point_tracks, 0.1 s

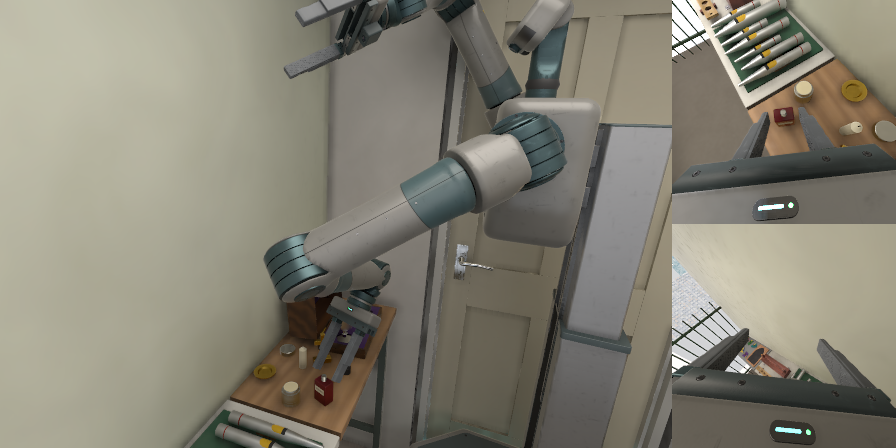R -66 -308 642, -79 52 -34, -26 22 94, 128. L -19 350 886, -44 88 -19, -71 -21 67, 55. Camera 661, 3 -96 -28
0: (350.5, 22.1, 0.682)
1: (305.1, 13.4, 0.572)
2: (290.8, 71.0, 0.712)
10: (348.8, 322.6, 0.909)
11: (316.4, 361.8, 0.911)
12: (338.0, 376.7, 0.861)

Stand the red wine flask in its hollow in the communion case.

0: (350.4, 22.1, 0.682)
1: (305.0, 13.4, 0.572)
2: (290.7, 71.0, 0.711)
10: (345.8, 334.7, 0.912)
11: (313.6, 373.9, 0.913)
12: (335.1, 389.4, 0.864)
